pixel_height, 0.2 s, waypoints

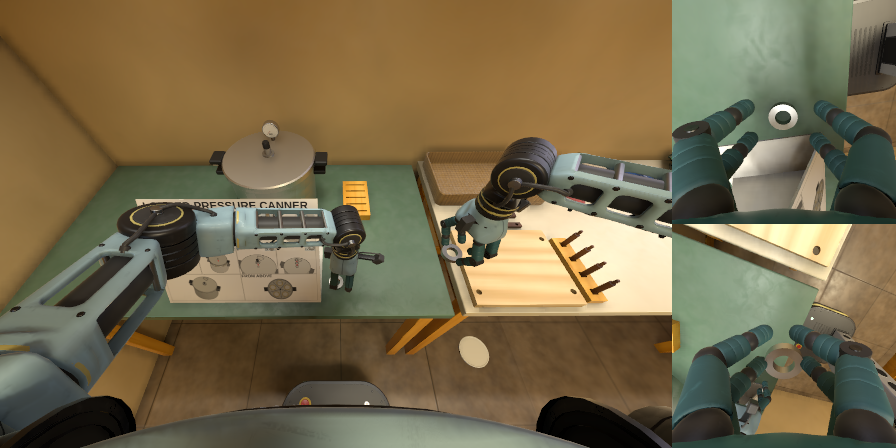R 267 453 274, 0 100 0, 35 0 -94, 14, tips 19 -18 129, 19 13 128, -19 25 131, -19 -25 131. L 21 616 289, 0 100 0, -17 0 -99, 54, tips 18 35 131, 19 -35 131, -19 -35 131, -19 35 131. Base. Head 0 53. Camera 682, 0 80 60, 100 0 0

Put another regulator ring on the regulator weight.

R460247230500500500499t500500500i500499499m500487497r500513497 L342276050500500500501t500500500i500500500m500500500r500500500 B500500500 E499500
